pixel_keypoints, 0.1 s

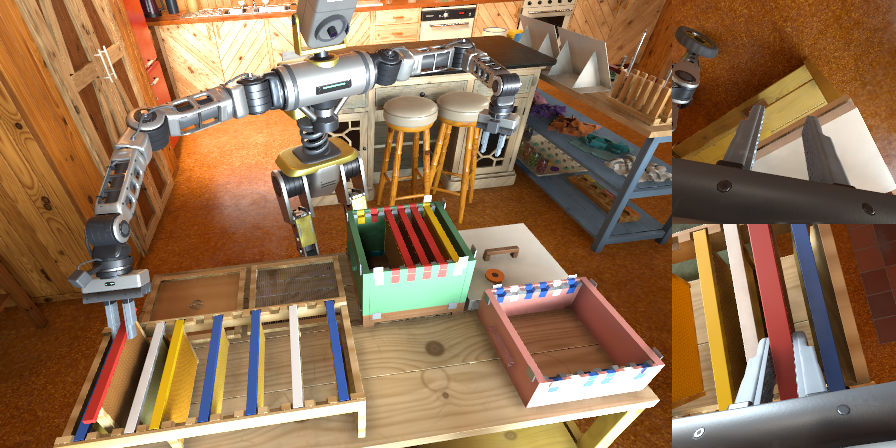R -427 219 754, 10 99 9, -99 11 -7, 18. L 502 -240 1213, 5 78 63, 78 36 -51, 36. Base. Camera 821, -4 -79 -62

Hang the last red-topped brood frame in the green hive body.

R269542455283633454273635455 L661335500 B500500500
